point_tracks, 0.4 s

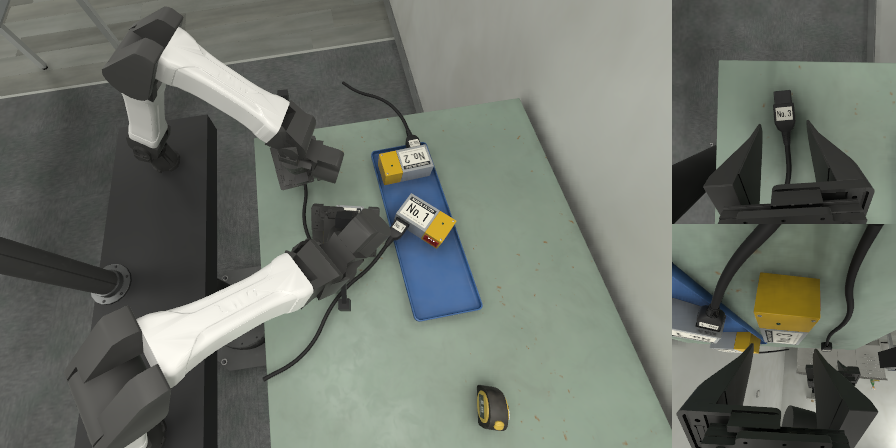R 23 23 678, 10 -45 89, -99 -6 8, 75. L -101 -184 781, -5 -5 100, 96 -26 3, 56. Camera 723, -5 -36 -93
0: (340.8, 265.1, 0.572)
1: (367.6, 234.9, 0.674)
2: (323.7, 232.0, 0.682)
10: (289.7, 138.4, 0.661)
11: (309.3, 145.0, 0.782)
12: (279.7, 152.8, 0.779)

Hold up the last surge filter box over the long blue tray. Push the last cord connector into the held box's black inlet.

0: (341.4, 264.8, 0.573)
1: (368.2, 234.5, 0.675)
2: (324.5, 231.7, 0.684)
10: (289.7, 139.6, 0.665)
11: (309.1, 145.7, 0.786)
12: (279.6, 153.2, 0.784)
